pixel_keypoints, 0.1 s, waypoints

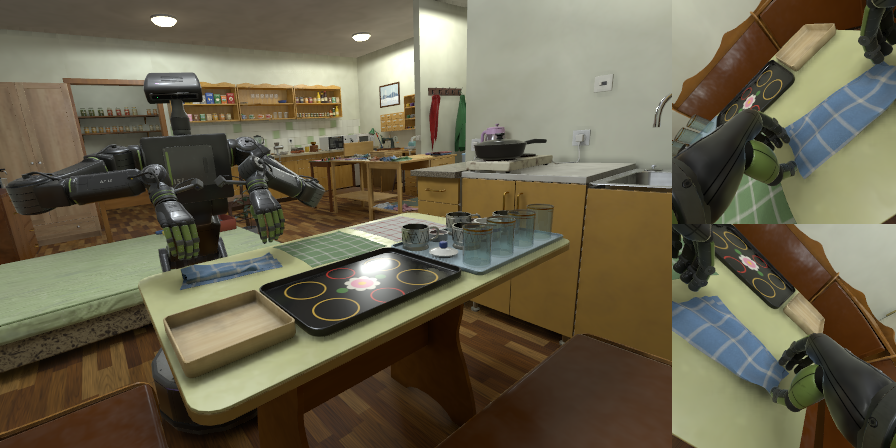R -382 73 915, 12 98 16, 66 4 -75, 35, tips 14 22 124, 21 72 125, 4 72 126, -13 72 122, -28 74 110. L -207 38 1022, 10 98 19, -44 -13 89, 29, tips 15 -25 124, 21 -69 125, 4 -69 125, -12 -70 122, -28 -72 110. Base. Camera 328, -7 -97 -23

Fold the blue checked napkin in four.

R344473501350540503358543496t501498500i500501500m500502500r501502500l500502500 L422457499426516504431521496t500503500i500498500m500498500r500498500l500498500 B500499500
